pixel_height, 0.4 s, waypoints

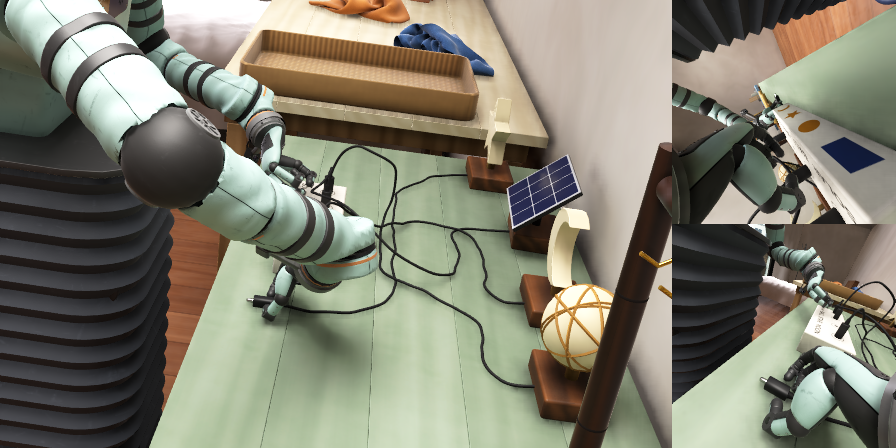R -19 606 1002, -44 90 3, 6 0 100, 16, tips 14 19 90, 14 59 91, 5 36 62. L 26 537 1251, 87 42 -27, 30 0 95, 16, tips 14 -20 91, 14 -59 91, 6 -37 62. Camera 605, 5 43 90, 99 -12 0

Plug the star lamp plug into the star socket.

R265307000500500501495t500505501i500496501m500500500 L309189068500500500501t500500500i499500501m500500500
